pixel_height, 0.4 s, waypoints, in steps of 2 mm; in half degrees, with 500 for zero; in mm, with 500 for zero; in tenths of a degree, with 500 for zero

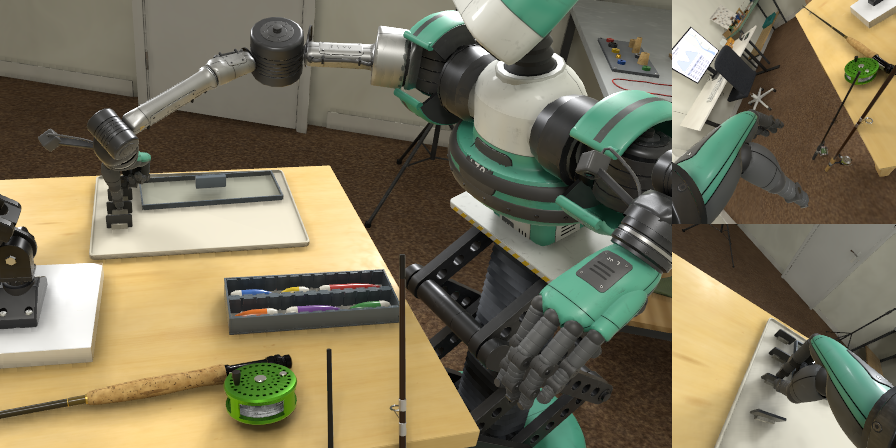R -343 653 1114, -3 100 8, -13 -8 99, 0, tips 15 39 125, 17 52 126, 6 44 72, -10 41 65, -21 39 58. L 258 461 524, 1 100 -1, 88 -1 48, 96, tips 15 12 123, 21 -106 124, 4 -106 125, -13 -107 122, -28 -104 102. Base. Camera 1428, 4 52 86, 100 -9 0

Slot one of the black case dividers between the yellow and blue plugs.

R120192396500498500501t501510497i501491497m500500496r500500496l500500497 L551363484 B500500500
